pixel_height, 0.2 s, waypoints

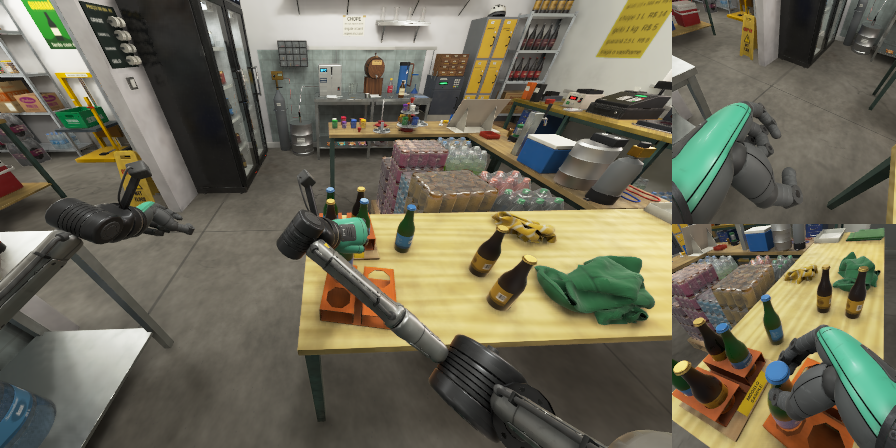R 22 361 434, -12 72 69, 99 0 17, 23, tips 15 27 124, 22 64 126, 6 66 124, -11 43 56, -22 42 51. L -370 344 443, 41 76 50, 77 0 -64, 25, tips 17 -19 106, 17 -75 107, 6 -44 74, -10 -40 66, -21 -39 59. Base. Camera 593, 0 61 79, 100 0 0

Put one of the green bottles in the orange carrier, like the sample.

R343233226500500500485t506533486i498477490m500487495r500499500l501499500 L187223249500500500501t499501500i500499500m500500500r500500500l501500499 B500500500
